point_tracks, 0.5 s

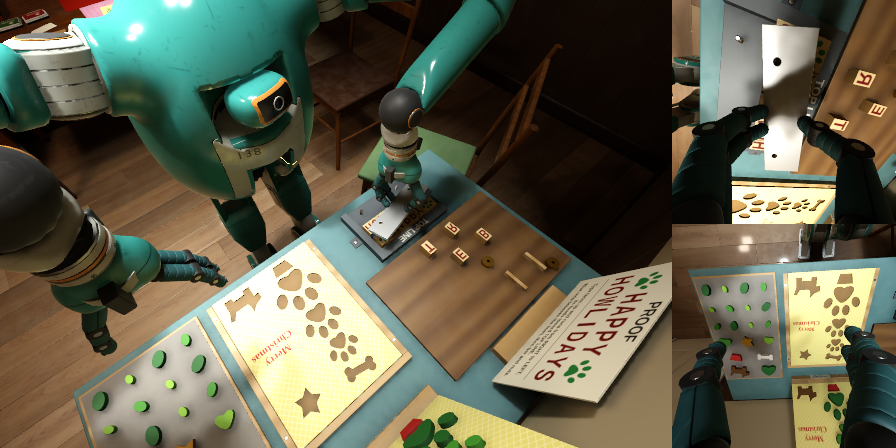R -222 107 411, 3 53 85, 78 -54 31, 126, tips 0 -75 146, 12 74 147, -12 74 147. L 141 -47 715, 14 61 78, 78 42 -47, 31, tips 0 24 145, 12 -25 146, -12 -25 146. Base. Camera 664, -3 -53 -85
0: (102.3, 268.3, 0.309)
1: (105.7, 343.9, 0.388)
2: (213.4, 272.7, 0.434)
3: (0.000, -0.075, 0.146)
4: (0.012, 0.074, 0.147)
5: (-0.012, 0.074, 0.147)
10: (398.7, 161.7, 0.621)
11: (408.2, 206.7, 0.703)
12: (388.3, 197.8, 0.727)
13: (0.000, 0.024, 0.145)
14: (0.012, -0.025, 0.146)
15: (-0.012, -0.025, 0.146)
base: (0.000, 0.000, 0.000)

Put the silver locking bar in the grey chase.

0: (102.2, 268.1, 0.309)
1: (105.5, 343.8, 0.388)
2: (213.4, 272.6, 0.434)
10: (389.8, 152.3, 0.652)
11: (395.1, 197.9, 0.733)
12: (383.9, 190.1, 0.753)
13: (0.000, 0.003, 0.137)
14: (0.012, -0.009, 0.141)
15: (-0.012, -0.009, 0.141)
